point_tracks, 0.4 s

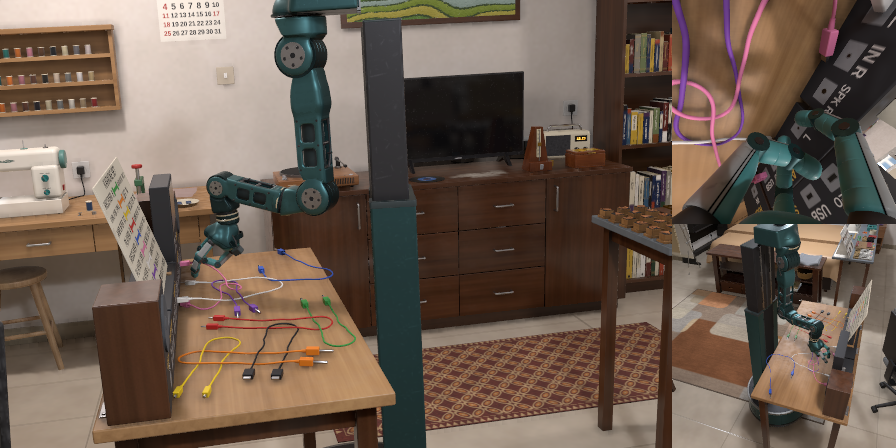R -359 128 2022, -53 84 14, -84 -50 -20, 35, tips 0 30 107, 21 12 152, -20 12 152. Base. Camera 628, -5 -97 -23
0: (223.0, 233.7, 2.005)
1: (208.8, 276.4, 2.027)
2: (190.7, 266.3, 2.016)
3: (0.000, 0.030, 0.107)
4: (0.021, 0.012, 0.152)
5: (-0.020, 0.012, 0.152)
base: (0.000, 0.000, 0.000)

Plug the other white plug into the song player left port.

0: (215.2, 234.0, 2.066)
1: (201.9, 274.8, 2.095)
2: (184.7, 264.5, 2.089)
3: (0.000, 0.029, 0.106)
